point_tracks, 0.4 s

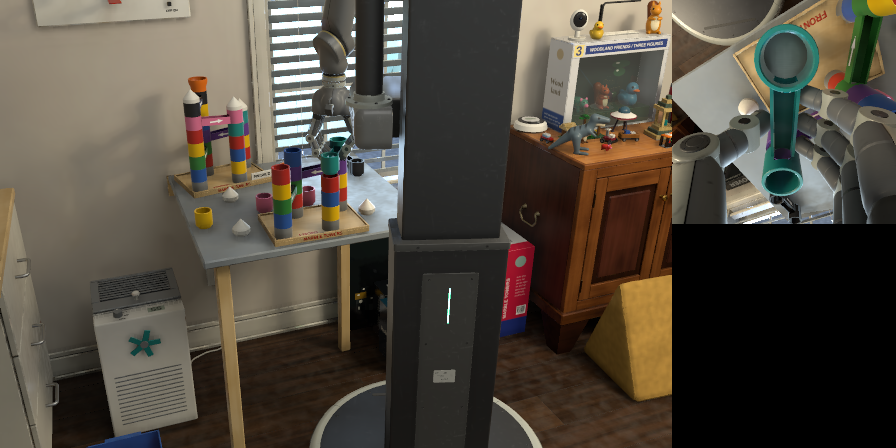R -5 -190 1830, 0 91 42, -98 -8 17, 23, tips 0 -24 175, 30 21 178, 0 22 178, -30 23 178. Base. Camera 1526, -1 -91 -42
0: (333.0, 105.8, 1.780)
1: (341.1, 151.0, 1.827)
2: (325.1, 150.0, 1.834)
3: (0.000, -0.024, 0.175)
4: (0.030, 0.021, 0.178)
5: (0.000, 0.022, 0.178)
6: (-0.030, 0.023, 0.178)
base: (0.000, 0.000, 0.000)

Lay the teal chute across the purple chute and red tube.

0: (333.1, 111.1, 1.785)
1: (338.4, 155.8, 1.834)
2: (327.9, 155.2, 1.839)
3: (0.000, -0.017, 0.173)
4: (0.030, 0.017, 0.176)
5: (0.000, 0.018, 0.177)
6: (-0.030, 0.020, 0.177)
